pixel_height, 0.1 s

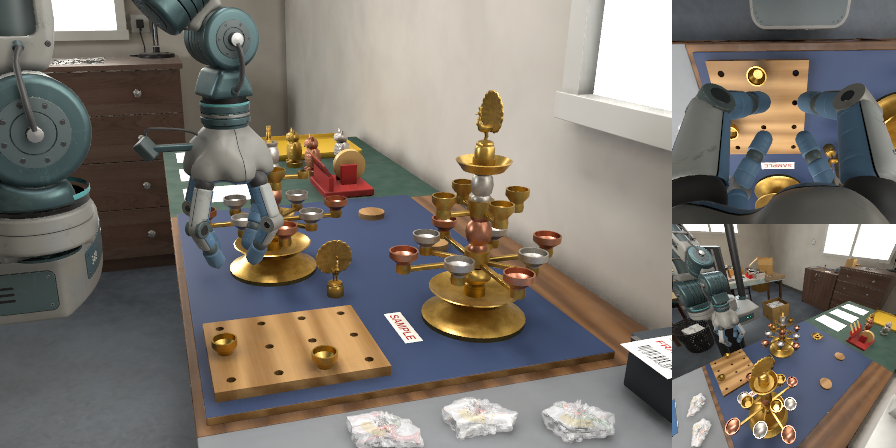R -134 305 787, 0 100 1, 50 0 87, 46, tips 0 -33 158, 33 0 158, 0 33 158, -33 0 158. Base. Camera 460, 0 33 94, 100 0 0

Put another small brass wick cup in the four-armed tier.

R224279122500500500501i500500500m500500500r500500500 B500500500
